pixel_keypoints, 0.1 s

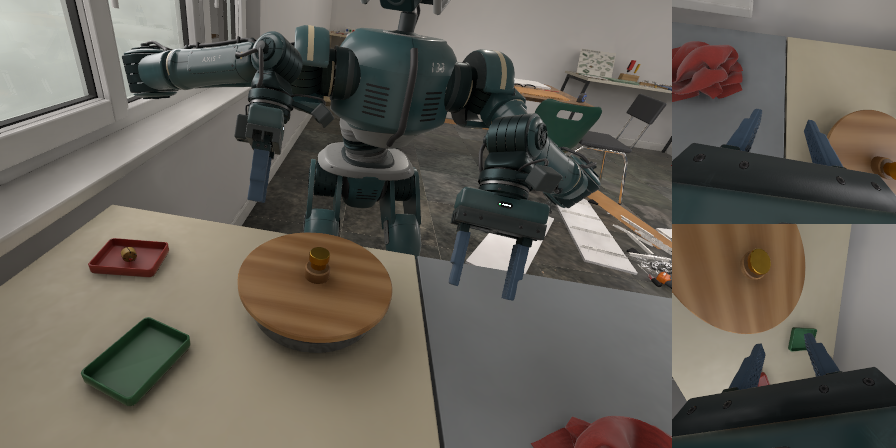R -121 -47 540, -15 99 2, 14 4 -99, 56. L 197 80 470, -26 96 -8, -96 -24 17, 60. Base. Camera 460, 12 -84 -54

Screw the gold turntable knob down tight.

done
